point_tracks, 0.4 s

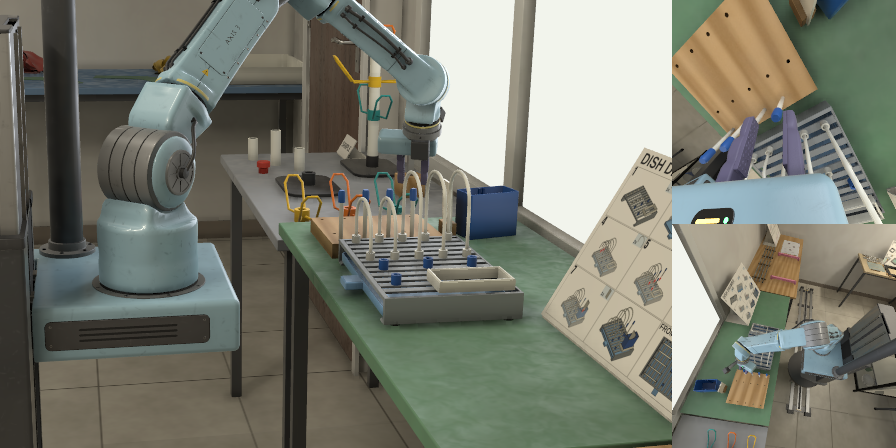R 155 -86 2047, 2 84 54, 99 7 -14, 30. Base. Camera 538, 2 -97 -25
0: (421.4, 117.5, 1.982)
1: (406.2, 175.1, 2.051)
2: (433.5, 176.8, 2.044)
base: (0.000, 0.000, 0.000)

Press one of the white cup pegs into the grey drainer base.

0: (419.2, 128.1, 1.986)
1: (404.1, 185.3, 2.055)
2: (431.3, 187.0, 2.048)
